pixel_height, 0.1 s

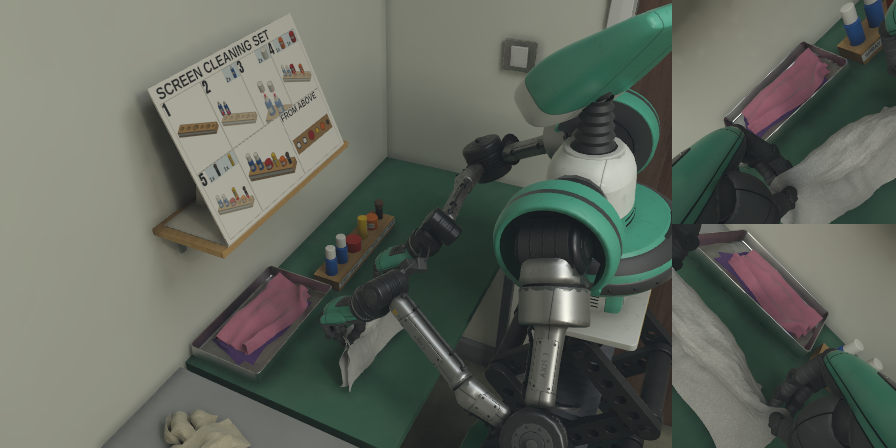R 70 947 1068, 1 100 0, -93 1 36, 0, tips 18 43 122, 25 55 125, 6 52 124, -10 43 56, -22 42 51. L -25 917 907, 1 100 0, 78 0 -62, 0, tips 17 -45 122, 23 -57 125, 6 -54 124, -10 -43 56, -22 -42 51. Base. Camera 1029, -3 57 82, 100 5 0

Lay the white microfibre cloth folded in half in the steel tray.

R391294081500500499501t500514494i497491496m500494497r500500500l500500500 L348338112t500487494i499510496m500506497r500500500l500500500 B500500500
